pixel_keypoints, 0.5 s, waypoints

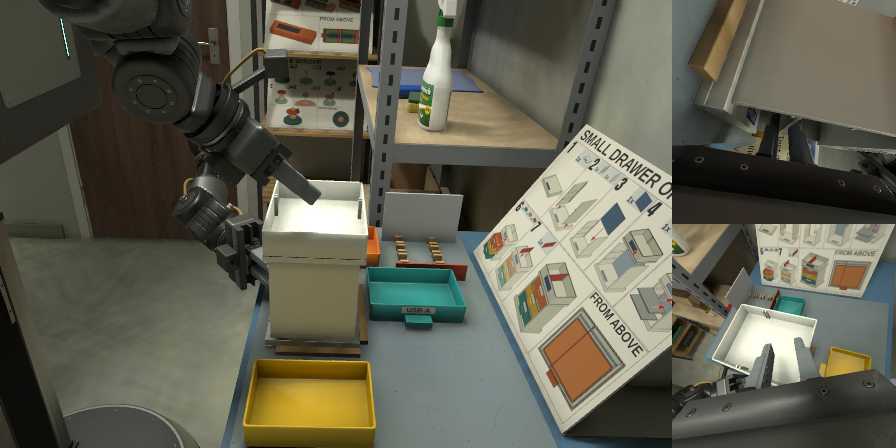R -41 -45 594, 60 47 65, 48 43 -76, 29. L -86 81 729, 63 38 -68, 4 -88 -47, 14. Base. Camera 1332, 4 -89 -46

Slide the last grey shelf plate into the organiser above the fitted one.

R421340587486404564491437580 L388495560420528563422555564 B500500500
